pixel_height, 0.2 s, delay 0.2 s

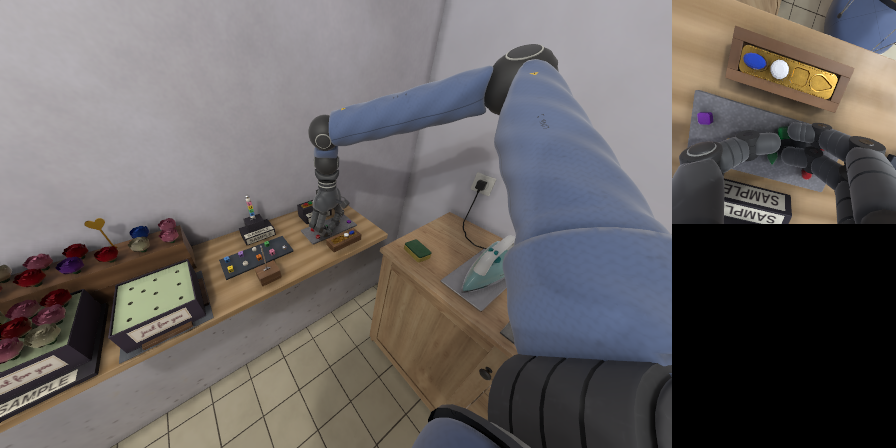R -30 515 661, 0 100 0, -66 0 -75, 4, tips 0 -16 159, 15 14 161, -15 8 159. Camera 530, 0 59 81, 100 0 0

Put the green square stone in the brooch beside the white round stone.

R327227025500500500496t500505497i500494497m500500500
